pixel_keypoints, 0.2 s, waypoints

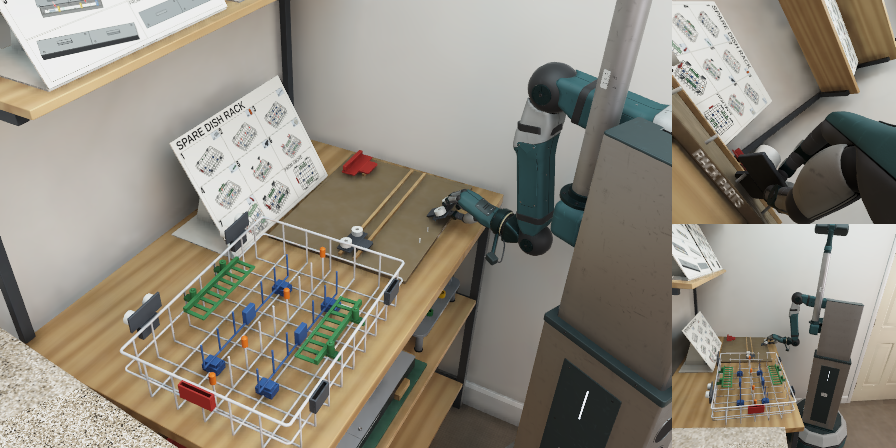R 274 -36 1686, -49 7 87, -52 -82 -23, 0, tips 16 39 123, 17 54 124, 7 44 66. Base. Camera 998, 0 -81 -58

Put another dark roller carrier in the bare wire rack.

R643466498612478498608468498t501508497i501494497m500500497 B500500500
